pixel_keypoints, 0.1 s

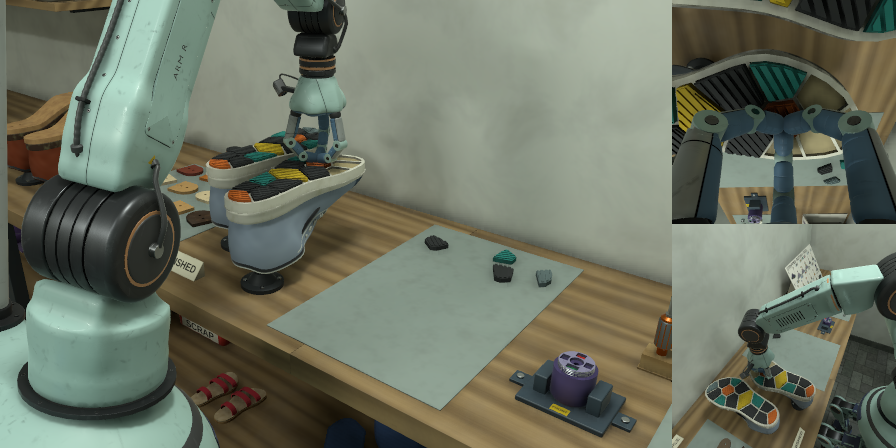R -30 -108 1146, 0 91 42, 95 -13 29, 0, tips 0 -8 133, 7 4 133, -7 3 133. Base. Camera 542, 0 -91 -41

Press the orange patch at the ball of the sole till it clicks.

R481317507476420506487418506t500503497i494497496m506497496 B500500500
